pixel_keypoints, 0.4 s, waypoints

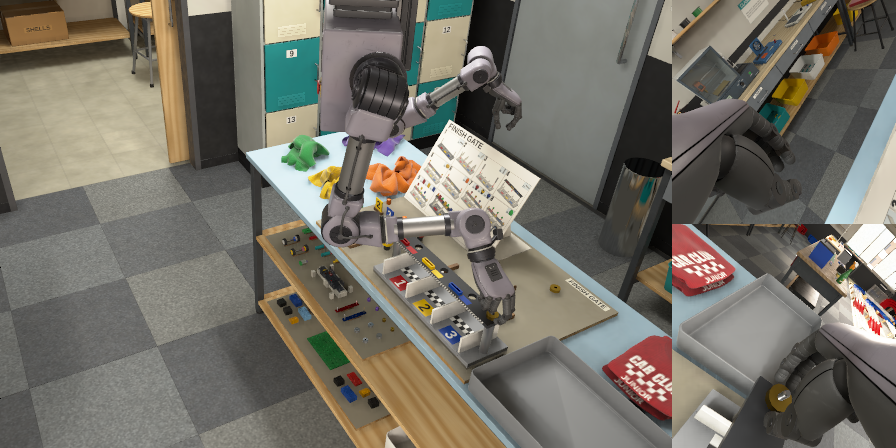R 375 209 1561, -5 83 56, 52 50 -70, 33, tips 14 22 124, 23 71 125, 5 70 125, -12 43 57, -28 40 51. L 522 -307 2036, -4 82 57, -100 -4 -2, 17, tips 15 -31 124, 22 -62 126, 5 -63 125, -11 -40 66, -27 -38 59. Base. Camera 1203, 4 -82 -57

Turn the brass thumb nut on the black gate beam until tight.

R665571501647620502664641499t500500500i500500500m500500500r500498509l500498507 L673297500659351500674352500t500499500i501499500m500500500r500500499l500500500 B500500500
